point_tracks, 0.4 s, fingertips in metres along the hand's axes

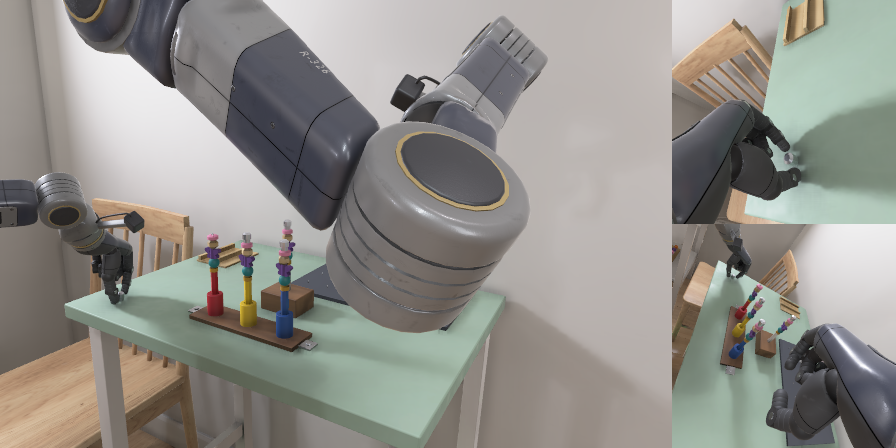R 57 -16 644, -13 91 38, -63 -38 68, 14, tips 17 27 106, 17 67 108, 6 44 74, -10 40 66, -21 39 59. L -410 129 928, -2 95 30, -6 29 -95, 11, tips 15 -28 125, 15 -65 125, 6 -44 74, -10 -40 66, -22 -39 60. Base. Camera 391, 2 -97 -26
0: (394.8, 120.2, 0.597)
1: (387.5, 215.6, 0.632)
2: (369.8, 206.4, 0.655)
3 thumb: (0.017, 0.027, 0.106)
4 index: (0.017, 0.067, 0.108)
5 middle: (0.006, 0.044, 0.074)
6 ring: (-0.010, 0.040, 0.066)
7 little: (-0.021, 0.039, 0.059)
10: (111.7, 230.8, 0.892)
11: (114.6, 294.5, 0.913)
12: (122.6, 287.4, 0.943)
13 thumb: (0.015, -0.028, 0.125)
14 index: (0.015, -0.065, 0.125)
15 middle: (0.006, -0.044, 0.074)
16 ring: (-0.010, -0.040, 0.066)
17 little: (-0.022, -0.039, 0.060)
base: (0.000, 0.000, 0.000)

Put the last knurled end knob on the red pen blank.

0: (394.8, 120.0, 0.597)
1: (387.5, 215.5, 0.632)
2: (369.7, 206.2, 0.655)
6 ring: (-0.010, 0.040, 0.065)
7 little: (-0.021, 0.039, 0.060)
10: (111.4, 230.7, 0.892)
11: (115.6, 293.4, 0.917)
12: (121.3, 288.3, 0.938)
13 thumb: (0.015, -0.035, 0.125)
14 index: (0.015, -0.061, 0.126)
15 middle: (0.006, -0.044, 0.075)
16 ring: (-0.010, -0.040, 0.067)
17 little: (-0.021, -0.039, 0.060)
